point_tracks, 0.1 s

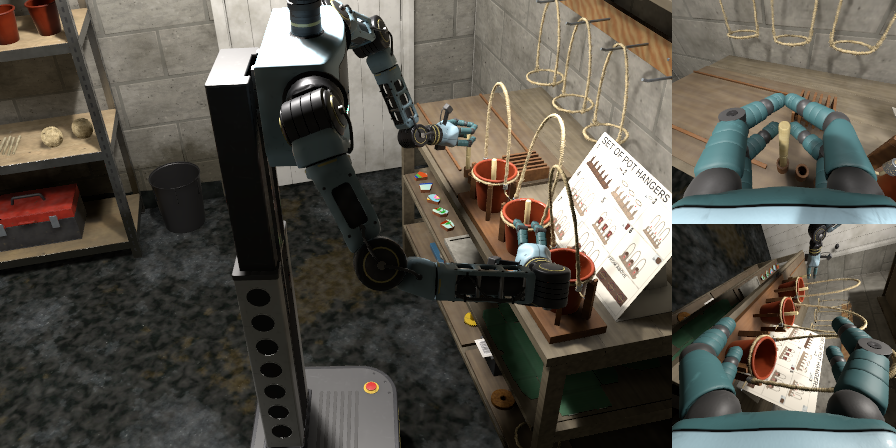R 385 57 1442, 3 -24 97, 13 -96 -24, 100, tips 19 -58 131, 19 58 131, -19 58 131, -19 -58 131. L 403 -277 2075, 84 -13 53, 52 47 -71, 0, tips 18 8 130, 19 -6 130, -19 -11 131, -19 12 131. Base. Camera 1931, -7 -81 -59
0: (534.5, 267.7, 1.325)
1: (514.6, 277.7, 1.456)
2: (525.7, 222.8, 1.427)
3: (0.019, -0.058, 0.131)
4: (0.019, 0.058, 0.131)
5: (-0.019, 0.058, 0.131)
6: (-0.019, -0.058, 0.131)
10: (439.0, 133.2, 2.012)
11: (471.6, 131.9, 2.068)
12: (467.2, 129.4, 2.082)
13: (0.018, 0.008, 0.130)
14: (0.019, -0.006, 0.130)
15: (-0.019, -0.011, 0.131)
16: (-0.019, 0.012, 0.131)
base: (0.000, 0.000, 0.000)

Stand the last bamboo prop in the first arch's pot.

0: (534.5, 267.8, 1.325)
1: (514.5, 277.7, 1.456)
2: (525.7, 222.8, 1.427)
10: (438.9, 130.7, 2.007)
11: (471.6, 129.5, 2.063)
12: (467.2, 127.0, 2.078)
13: (0.018, 0.006, 0.130)
14: (0.019, -0.003, 0.129)
15: (-0.019, -0.005, 0.129)
16: (-0.019, 0.005, 0.129)
